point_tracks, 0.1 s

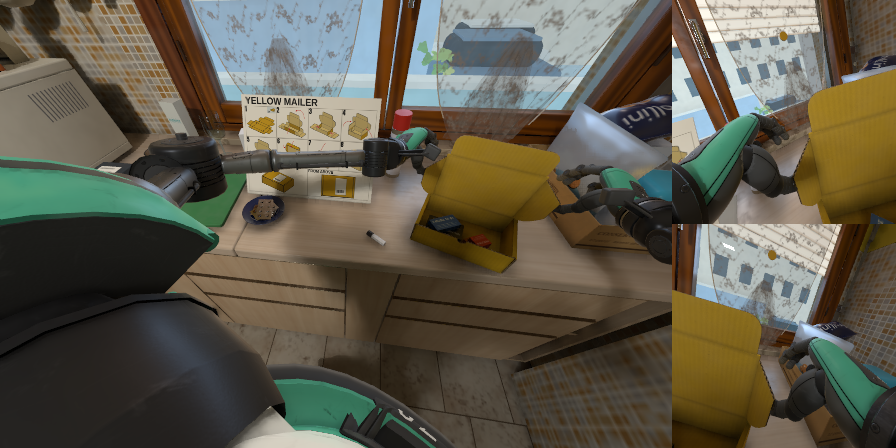R 494 -68 492, -8 2 100, 48 -88 6, 56, tips 14 11 124, 24 82 126, 6 82 126, -10 40 67, -22 39 60. L 242 -171 589, 63 30 72, -30 94 -12, 56, tips 14 -11 124, 24 -82 126, 6 -83 126, -10 -40 66, -22 -39 60. Base. Head 34 46. Camera 499, -2 -67 -74
0: (638.2, 180.4, 0.372)
1: (552.6, 207.1, 0.489)
2: (567.1, 177.1, 0.494)
3: (0.014, 0.011, 0.124)
4: (0.024, 0.082, 0.126)
5: (0.006, 0.082, 0.126)
6: (-0.010, 0.040, 0.067)
7: (-0.022, 0.039, 0.060)
10: (409.2, 131.0, 0.503)
11: (423.3, 171.2, 0.585)
12: (430.7, 144.9, 0.594)
13: (0.014, -0.011, 0.124)
14: (0.024, -0.082, 0.126)
15: (0.006, -0.083, 0.126)
16: (-0.010, -0.040, 0.066)
17: (-0.022, -0.039, 0.060)
base: (0.000, 0.000, 0.000)
head: (0.595, 0.805)

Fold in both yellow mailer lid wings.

0: (624.5, 182.9, 0.374)
1: (542.2, 209.0, 0.491)
2: (557.0, 178.9, 0.496)
3: (0.019, 0.010, 0.124)
4: (0.024, 0.081, 0.126)
5: (0.006, 0.081, 0.126)
6: (-0.010, 0.039, 0.067)
7: (-0.021, 0.039, 0.060)
10: (415.4, 136.4, 0.493)
11: (428.8, 176.9, 0.574)
12: (436.3, 149.4, 0.584)
13: (0.020, -0.009, 0.124)
